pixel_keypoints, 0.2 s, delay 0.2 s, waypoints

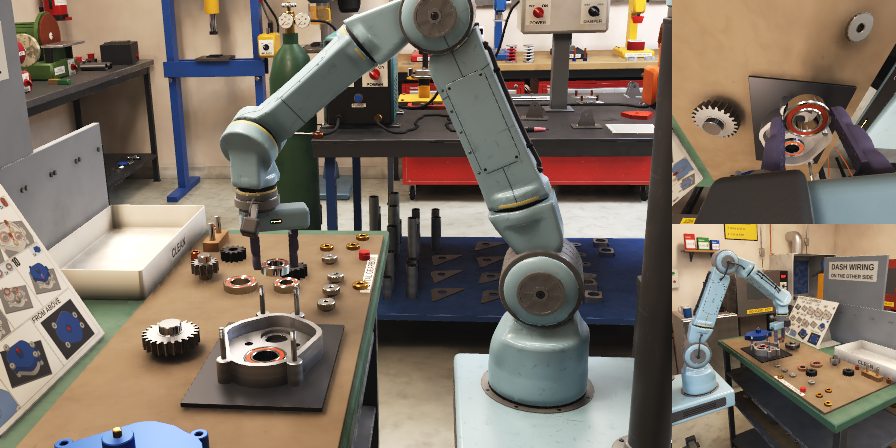R -118 58 1288, 3 95 30, 98 -8 18, 46. Base. Camera 563, -3 -95 -30

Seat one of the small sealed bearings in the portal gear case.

R418449485404562490441559482
